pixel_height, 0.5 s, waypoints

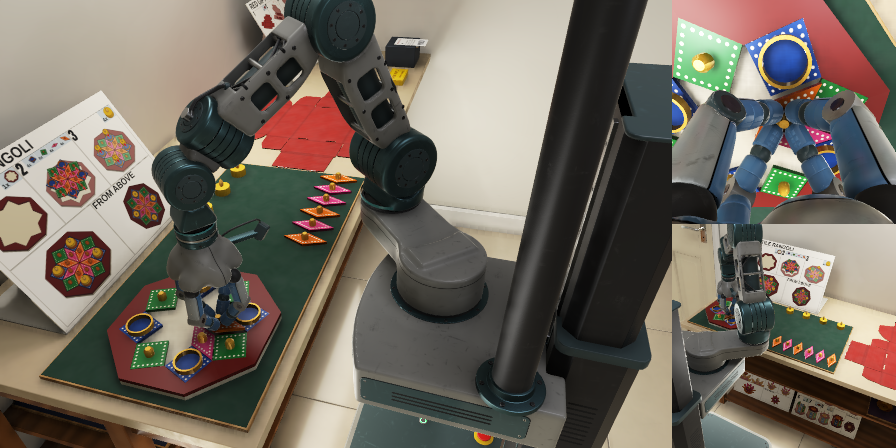R -217 612 597, 0 100 0, -28 0 -96, 10, tips 0 -14 157, 15 0 157, 0 15 157, -15 0 157. Base. Camera 665, -2 59 81, 100 4 0

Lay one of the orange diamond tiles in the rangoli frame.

R218317043500500500490t500507497i491500495m500491496r508500496 B500500500
